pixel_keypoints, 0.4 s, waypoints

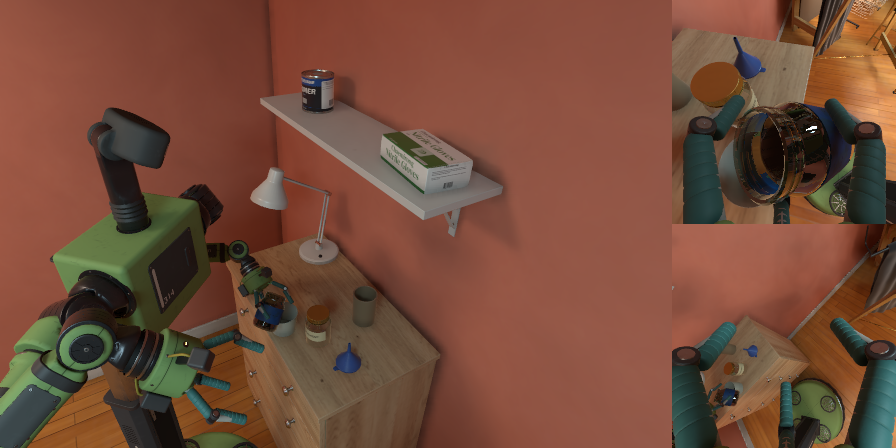R -138 245 632, 77 44 46, 18 55 -82, 102. L -180 273 1283, 57 81 -16, -45 14 -88, 91. Camera 1071, 2 -84 -55

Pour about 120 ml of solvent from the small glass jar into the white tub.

R335704500410688503409795497 L421586503432642504449627500
